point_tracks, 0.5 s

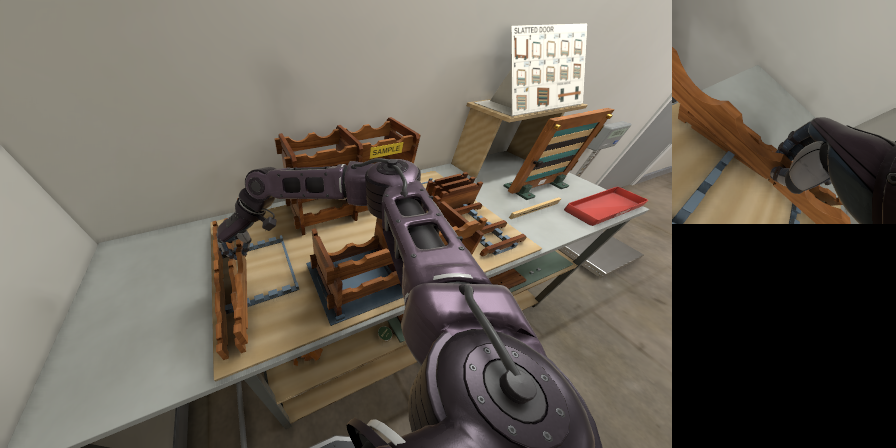R -237 72 594, 0 73 68, -95 20 -22, 7, tips 13 31 104, 19 50 105, 5 50 105, -8 35 47, -18 35 43. Base. Head -42 42. Camera 1418, 0 -74 -67
0: (223.6, 215.4, 0.513)
1: (244.5, 250.8, 0.597)
2: (233.3, 253.2, 0.591)
3: (0.013, 0.031, 0.104)
4: (0.019, 0.050, 0.105)
5: (0.005, 0.050, 0.105)
6: (-0.008, 0.035, 0.047)
7: (-0.018, 0.035, 0.043)
base: (0.000, 0.000, 0.000)
head: (-0.727, 0.734)

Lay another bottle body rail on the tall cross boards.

0: (244.6, 203.4, 0.423)
1: (264.7, 248.3, 0.505)
2: (255.3, 248.0, 0.506)
3: (0.015, 0.050, 0.095)
4: (0.018, 0.040, 0.101)
5: (0.004, 0.040, 0.100)
6: (-0.009, 0.035, 0.048)
7: (-0.018, 0.034, 0.044)
